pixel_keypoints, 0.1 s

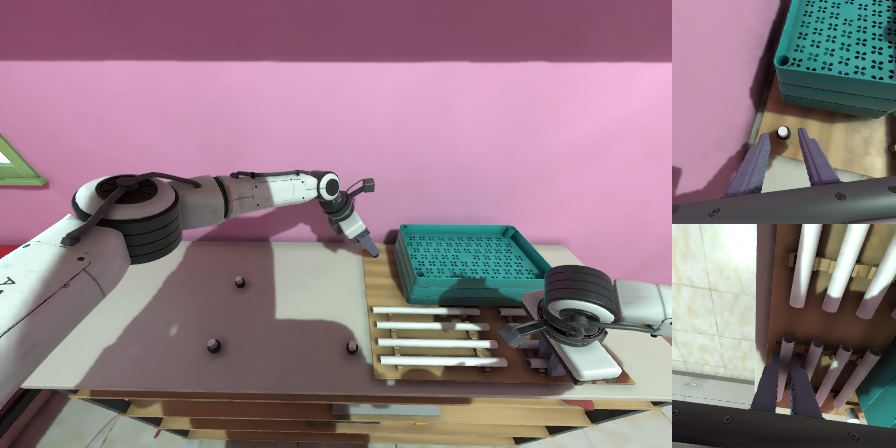R 424 274 440, 42 70 57, 2 -64 77, 13. L 98 60 644, 50 54 67, 33 60 -73, 42. Base. Head 0 40. Camera 518, 0 -77 -64

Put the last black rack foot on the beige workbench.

R722668500716714512709697488 L515497507 B500500500
